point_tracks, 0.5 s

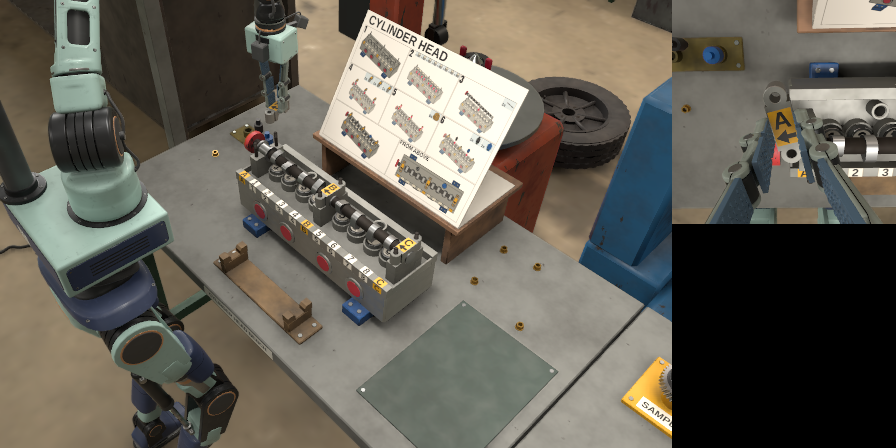R -135 -279 1492, 0 70 72, 84 39 -38, 21. Base. Camera 1120, 0 -70 -71
0: (271.7, 52.8, 1.406)
1: (268.1, 96.6, 1.500)
2: (282.8, 102.5, 1.484)
base: (0.000, 0.000, 0.000)

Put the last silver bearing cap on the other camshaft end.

0: (258.3, 70.3, 1.365)
1: (260.2, 115.8, 1.455)
2: (265.9, 119.7, 1.445)
